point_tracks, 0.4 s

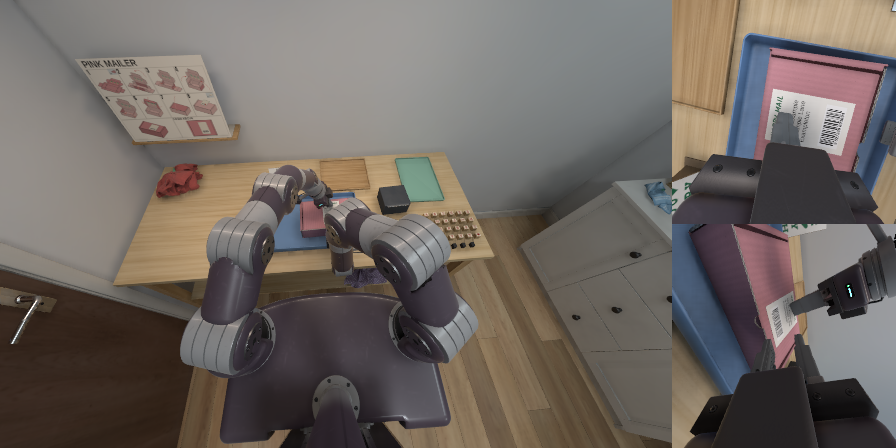R 2 8 903, -9 -56 82, -5 -82 -57, 30. L -30 -86 981, 32 30 90, 12 93 -35, 0. Base. Camera 1679, 0 -52 -85
0: (338.4, 244.0, 0.804)
1: (335.7, 229.9, 0.917)
2: (335.1, 219.7, 0.888)
10: (317.5, 191.6, 0.873)
11: (328.4, 205.3, 0.977)
12: (327.9, 201.2, 0.985)
base: (0.000, 0.000, 0.000)

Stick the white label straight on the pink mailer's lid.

0: (347.6, 243.8, 0.774)
1: (346.0, 229.1, 0.887)
2: (345.1, 218.6, 0.859)
10: (317.8, 192.4, 0.877)
11: (328.6, 206.1, 0.981)
12: (328.1, 201.9, 0.989)
